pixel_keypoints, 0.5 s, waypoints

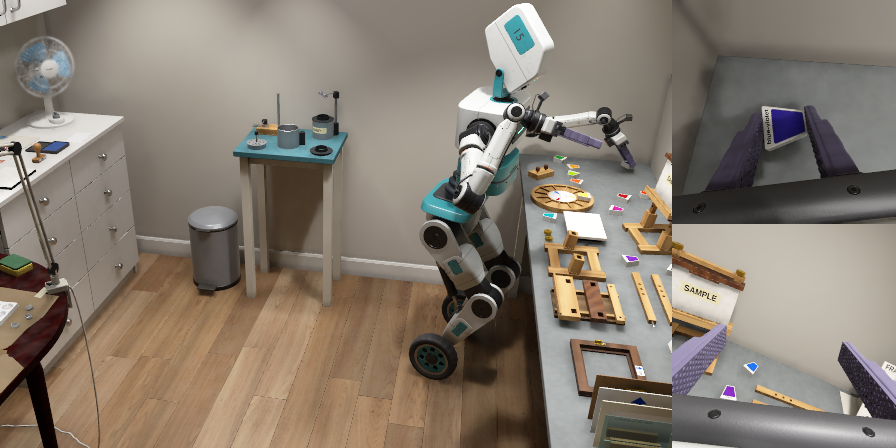R 802 -253 2234, 93 36 -5, -12 16 -98, 128. L 1284 -273 3119, 58 71 40, 6 45 -89, 47. Base. Camera 1958, 1 -89 -45

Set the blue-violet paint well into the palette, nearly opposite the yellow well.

R717358500 L770360493782400484784393478 B500500500
